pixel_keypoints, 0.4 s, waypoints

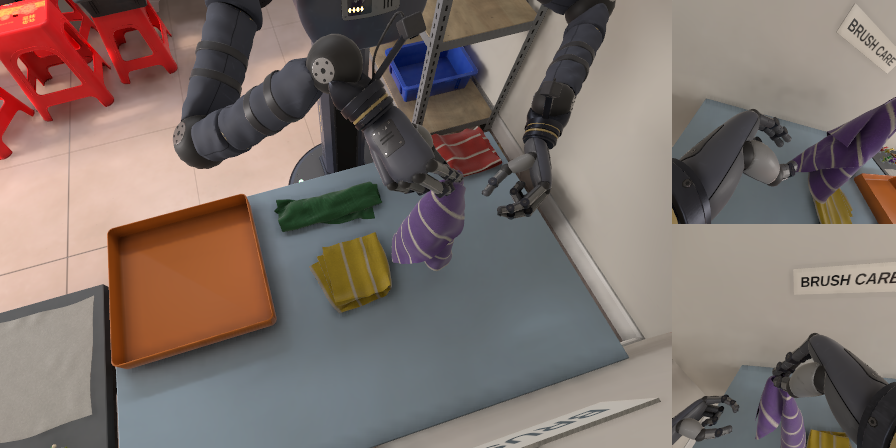R 162 -66 556, 71 33 62, 14 80 -58, 0, tips 15 38 126, 24 50 126, 7 51 127, -10 43 56, -22 42 51. L 305 -46 736, -79 57 22, -45 -79 42, 30, tips 15 -24 124, 24 -69 125, 6 -70 125, -10 -40 66, -22 -39 59. Base. Camera 847, -3 -45 -89

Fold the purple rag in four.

R560372500609422500614438500t502518493i497491497m498491495r499500500l500500500 L716406501650446503668479499t500500500i500500500m500501500r500500500l500500500 B500500500
